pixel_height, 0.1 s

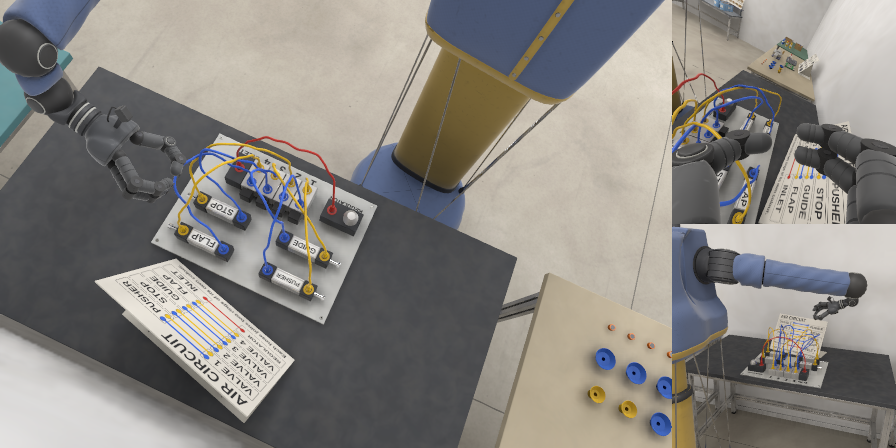R -237 877 381, 79 43 -43, -28 -37 -88, 27, tips 0 -25 158, 15 24 160, -15 24 160. Base. Camera 1251, 10 94 32, 99 -10 0

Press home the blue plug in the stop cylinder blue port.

R176190375500487514501t500500500i500500500m500500500 B500500500
